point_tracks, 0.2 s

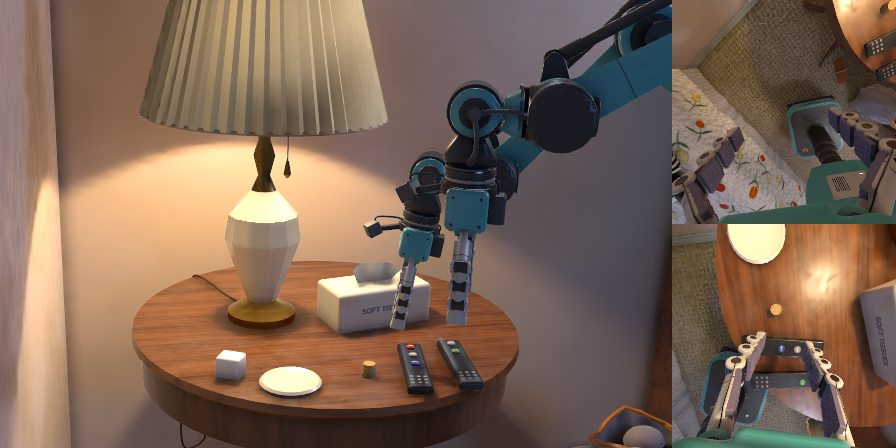R 112 155 1504, -19 94 27, 11 -26 96, 55. L 160 107 1107, -4 96 26, 20 -25 95, 116. Camera 660, 4 -96 -27
0: (413.1, 247.2, 1.471)
1: (398.0, 318.6, 1.468)
2: (399.5, 303.5, 1.540)
10: (465.6, 215.8, 1.075)
11: (461.3, 288.0, 1.171)
12: (455.1, 324.2, 1.042)

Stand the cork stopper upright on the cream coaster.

0: (394.0, 269.9, 1.464)
1: (375.9, 341.0, 1.461)
2: (377.4, 324.7, 1.533)
10: (465.6, 215.9, 1.075)
11: (461.2, 288.1, 1.171)
12: (455.1, 324.3, 1.043)
